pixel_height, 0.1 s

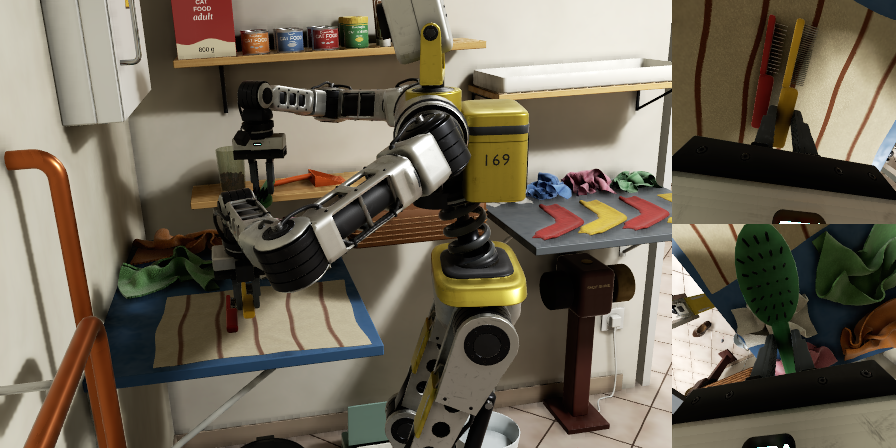R -183 396 1472, 0 100 0, -100 0 9, 21. L -196 541 1189, -3 97 22, 99 0 16, 21. Base. Camera 588, -2 31 95, 100 5 0

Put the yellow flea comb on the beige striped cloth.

R263188193500500500491 L248307033500500500490 B500500500
